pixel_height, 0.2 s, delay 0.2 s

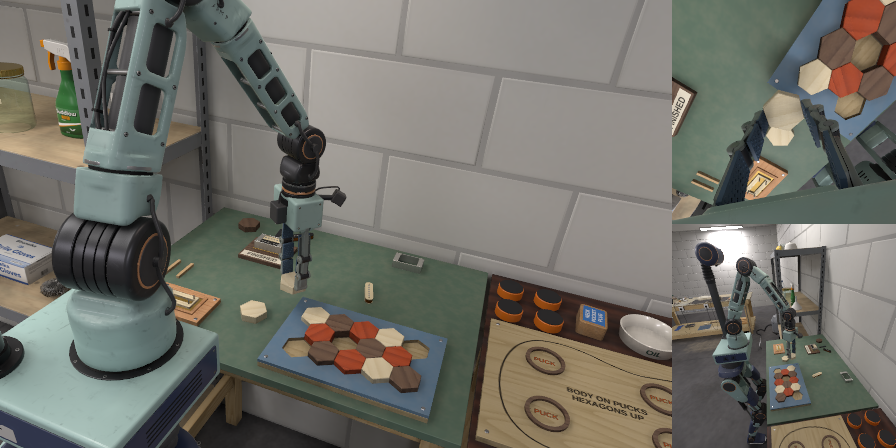R -42 562 839, -1 100 0, 52 1 -86, 51. Base. Camera 657, 4 47 88, 100 -8 0

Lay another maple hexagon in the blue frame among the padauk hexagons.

R325298081499522500492 B500500500
